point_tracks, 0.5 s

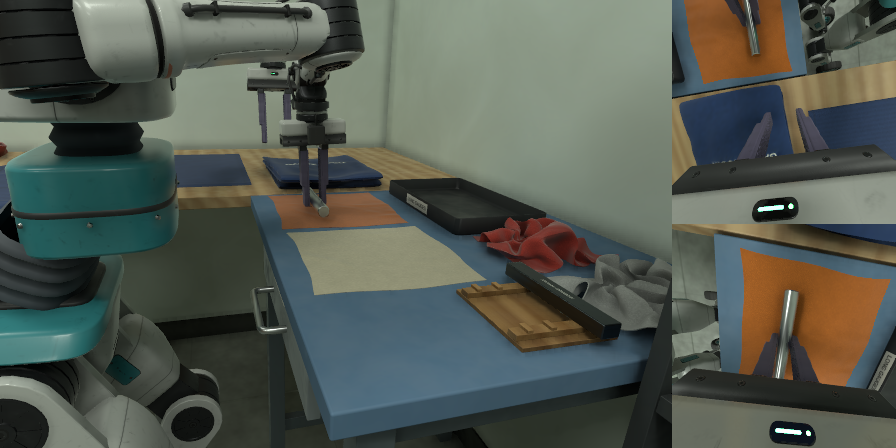R -45 -53 940, 1 95 33, 97 -10 24, 23. L -152 -217 1112, 2 99 12, -97 5 -25, 45. Base. Camera 1087, 3 -95 -31
0: (311.9, 141.7, 0.901)
1: (303.6, 199.2, 0.934)
2: (323.6, 197.4, 0.945)
10: (273.0, 88.0, 1.098)
11: (261.9, 137.1, 1.104)
12: (287.7, 136.9, 1.120)
base: (0.000, 0.000, 0.000)

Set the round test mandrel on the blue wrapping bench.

0: (311.8, 142.5, 0.901)
1: (309.1, 199.5, 0.938)
2: (318.5, 198.7, 0.942)
10: (273.1, 88.3, 1.097)
11: (261.8, 137.2, 1.103)
12: (287.6, 137.3, 1.119)
